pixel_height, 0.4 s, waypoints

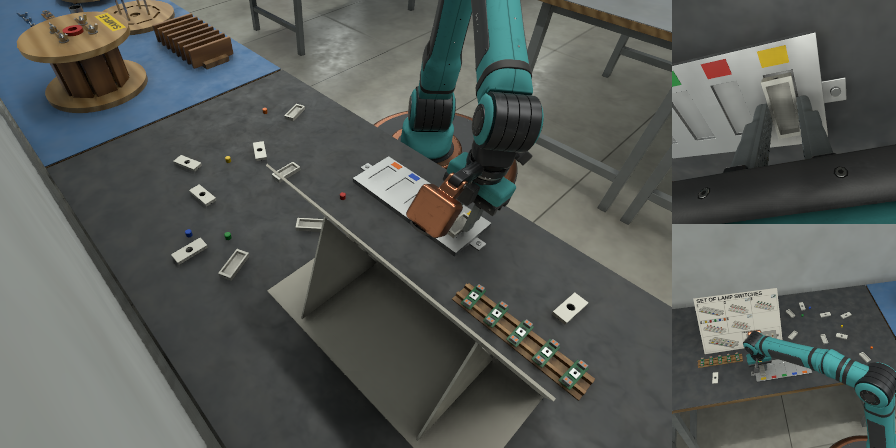R 231 602 559, -10 99 3, 66 9 -75, 25. Base. Camera 636, -1 74 67, 100 1 0

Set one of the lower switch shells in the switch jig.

R460220030496500492493
